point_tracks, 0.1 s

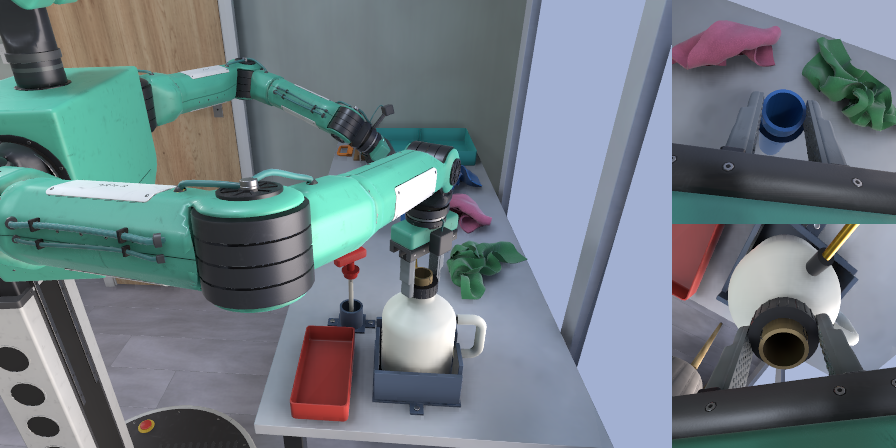R 145 99 801, 3 88 47, 78 -31 54, 55. L 191 -142 1235, 80 50 34, 8 47 -88, 36. Base. Camera 685, -3 -88 -48
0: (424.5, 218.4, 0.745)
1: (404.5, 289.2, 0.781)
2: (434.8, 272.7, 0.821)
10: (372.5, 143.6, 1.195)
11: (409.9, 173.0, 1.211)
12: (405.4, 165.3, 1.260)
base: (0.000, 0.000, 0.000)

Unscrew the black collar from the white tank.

0: (424.7, 218.1, 0.743)
1: (416.0, 291.0, 0.774)
2: (424.1, 270.2, 0.826)
10: (372.4, 143.6, 1.195)
11: (409.4, 172.1, 1.216)
12: (405.8, 166.0, 1.254)
